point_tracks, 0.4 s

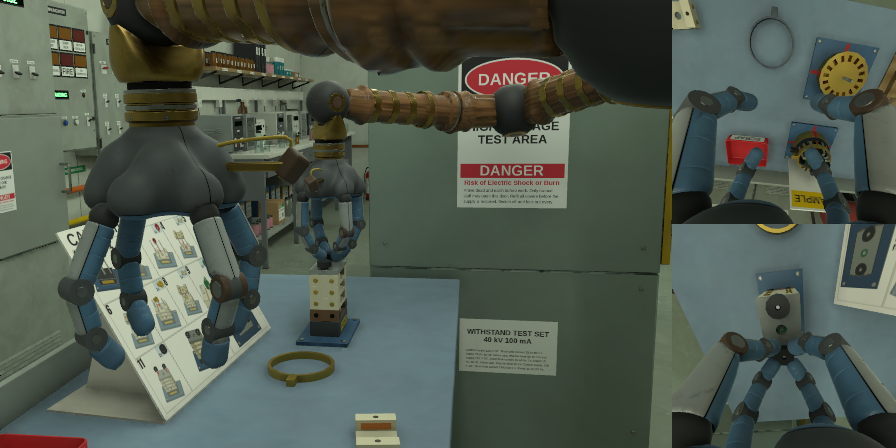R -9 53 1360, 2 98 17, -47 -14 87, 21, tips 0 -20 177, 20 0 177, -1 21 177, -20 0 177. L -141 94 624, 2 99 17, 68 11 -72, 99, tips 0 59 179, 60 0 179, 0 -59 179, -59 0 179. Camera 1274, -2 -99 -17
0: (328.9, 188.5, 1.339)
1: (335.3, 252.3, 1.342)
2: (325.4, 248.6, 1.378)
3: (0.000, -0.020, 0.177)
4: (0.020, 0.000, 0.177)
5: (-0.001, 0.021, 0.177)
6: (-0.020, 0.000, 0.177)
10: (165.9, 194.6, 0.603)
11: (212.4, 345.3, 0.581)
12: (142.2, 315.9, 0.667)
13: (0.000, 0.059, 0.179)
14: (0.060, 0.000, 0.179)
15: (0.000, -0.059, 0.179)
16: (-0.059, 0.000, 0.179)

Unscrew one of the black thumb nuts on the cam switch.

0: (328.7, 187.3, 1.339)
1: (336.0, 249.6, 1.356)
2: (323.3, 248.9, 1.363)
3: (0.000, -0.009, 0.172)
4: (0.004, 0.000, 0.168)
5: (0.000, 0.004, 0.169)
6: (-0.003, 0.001, 0.168)
10: (165.6, 194.9, 0.603)
11: (212.2, 345.6, 0.580)
12: (141.8, 316.0, 0.667)
15: (0.000, -0.060, 0.179)
16: (-0.060, 0.000, 0.179)
